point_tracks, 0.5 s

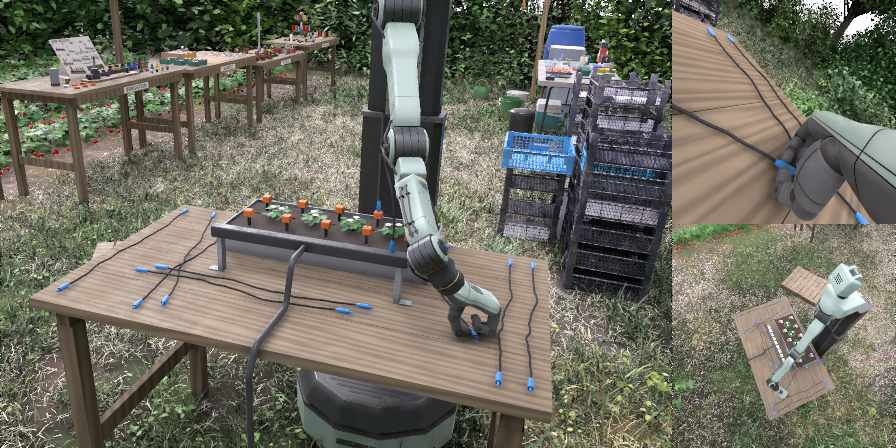R 320 262 1366, 2 92 39, 99 -7 10, 0, tips 22 42 128, 25 67 130, 8 53 83, -13 49 74. Base. Camera 1507, 3 -93 -38
0: (476.1, 290.5, 1.319)
1: (468.3, 336.1, 1.365)
2: (476.7, 335.4, 1.367)
3: (0.022, 0.042, 0.128)
4: (0.025, 0.067, 0.130)
5: (0.008, 0.053, 0.083)
6: (-0.013, 0.049, 0.074)
base: (0.000, 0.000, 0.000)

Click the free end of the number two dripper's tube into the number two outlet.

0: (476.6, 287.0, 1.316)
1: (468.8, 332.8, 1.361)
2: (477.2, 332.1, 1.363)
3: (0.025, 0.064, 0.115)
4: (0.029, 0.045, 0.116)
5: (0.008, 0.053, 0.078)
6: (-0.013, 0.050, 0.069)
